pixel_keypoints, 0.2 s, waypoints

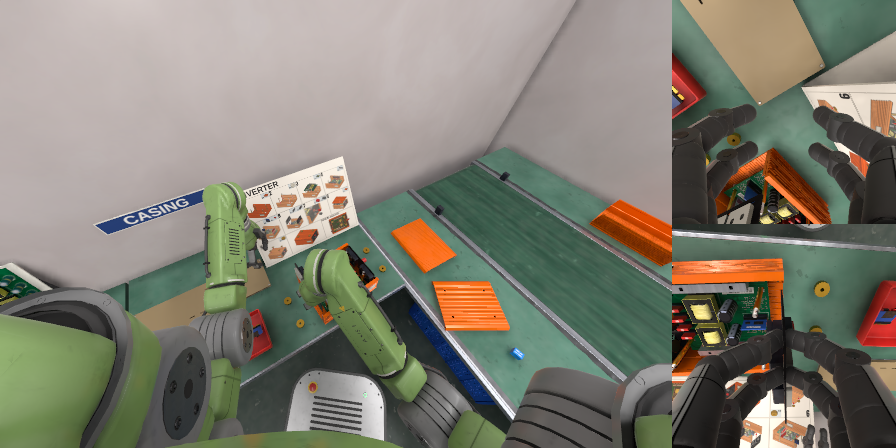R -59 195 627, -18 43 88, -82 43 -38, 0, tips 19 -5 146, 18 6 146, -18 6 146, -18 -5 145. L -259 103 733, 4 64 76, 6 -77 64, 47, tips 18 32 147, 18 -31 147, -18 -31 147, -18 31 147. Base. Head 7 52. Camera 1599, 0 -62 -79

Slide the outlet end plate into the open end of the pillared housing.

R484596527482603523476609523t500529480i500459467m500459467r500538469 L408512500423535496418557505t500500499i500500500m500500500r500500500 B500500500
